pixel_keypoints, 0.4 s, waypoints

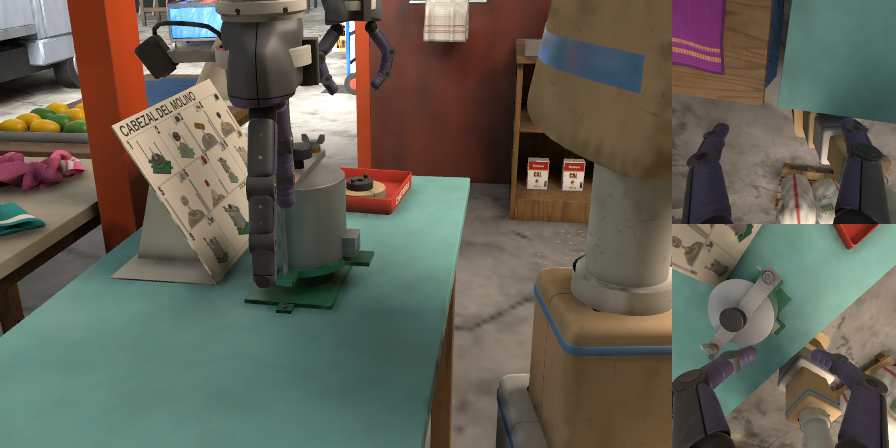R 29 -212 1144, 2 93 36, 88 -18 44, 60, tips 0 -38 138, 0 38 139. L -44 0 545, 3 93 36, 3 -36 93, 126, tips 0 75 146, 0 -74 147. Base. Camera 522, -3 -93 -36

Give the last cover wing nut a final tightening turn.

R524176491501302490548292491t500500500i500500500 L428253502447451501427559501 B500500500
